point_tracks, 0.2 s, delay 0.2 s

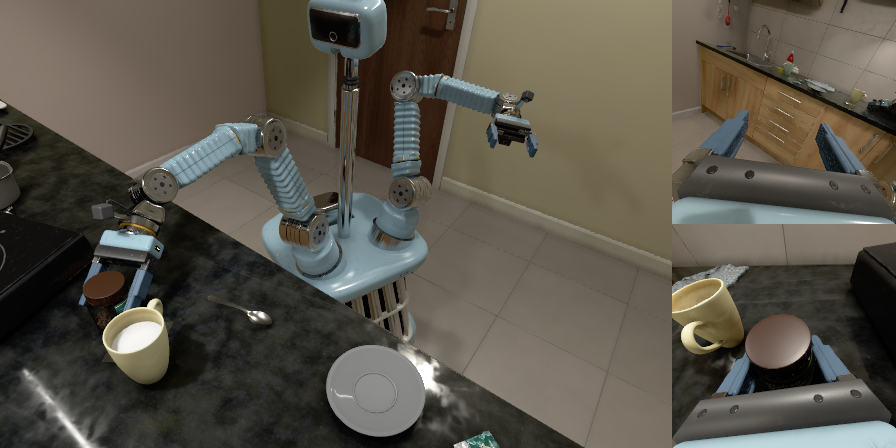R -383 135 729, -16 90 -40, -98 -12 12, 70. L 469 -206 1138, -20 65 -73, -97 -24 5, 94. Camera 611, 2 -79 -62
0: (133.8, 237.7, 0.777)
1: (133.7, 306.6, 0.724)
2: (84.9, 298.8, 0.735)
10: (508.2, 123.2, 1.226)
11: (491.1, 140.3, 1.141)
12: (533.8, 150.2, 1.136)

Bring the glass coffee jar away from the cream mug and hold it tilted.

0: (143.9, 216.1, 0.789)
1: (151.6, 280.7, 0.742)
2: (105.8, 278.6, 0.743)
10: (493.6, 128.3, 1.194)
11: (470.7, 146.2, 1.117)
12: (515.0, 157.1, 1.103)
